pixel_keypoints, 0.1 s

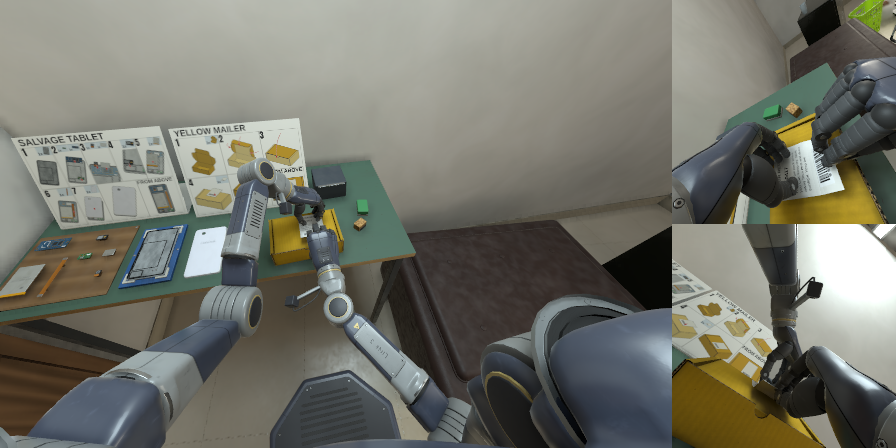R -69 34 659, -22 -28 93, -14 -94 -32, 0, tips 15 41 124, 21 51 125, 5 51 125, -12 47 121, -28 49 109. L -81 -14 716, 0 65 76, -88 37 -31, 30, tips 15 -24 124, 21 -69 125, 4 -69 125, -13 -70 122, -28 -72 109. Base. Camera 616, 0 -65 -76

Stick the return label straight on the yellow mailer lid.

R482540501476520501475511501t501517493i499488495m500496498r500496497l500500500 L470453512469498512480492508t500500500i500500500m500500500r500500500l500500500 B500500500
